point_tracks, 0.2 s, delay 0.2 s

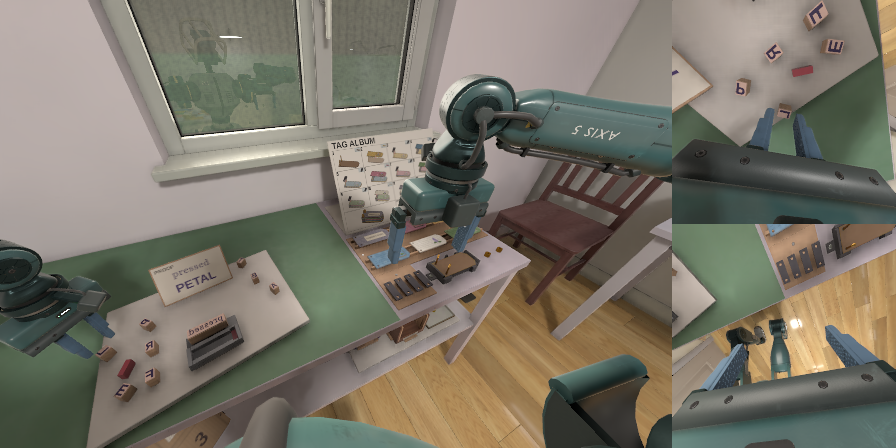R 151 41 370, 0 81 59, 97 -14 19, 110. L -456 223 424, 0 81 59, -27 57 -78, 28. Base. Camera 503, 0 -81 -59
0: (448.1, 181.0, 0.299)
1: (390.0, 254.1, 0.358)
2: (460.5, 241.6, 0.382)
10: (45.9, 302.9, 0.354)
11: (79.6, 353.7, 0.406)
12: (107.7, 328.9, 0.443)
base: (0.000, 0.000, 0.000)

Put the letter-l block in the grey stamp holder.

0: (448.1, 181.0, 0.299)
1: (389.9, 254.1, 0.358)
2: (460.4, 241.6, 0.382)
10: (47.4, 306.6, 0.360)
11: (80.0, 356.3, 0.412)
12: (107.9, 331.8, 0.449)
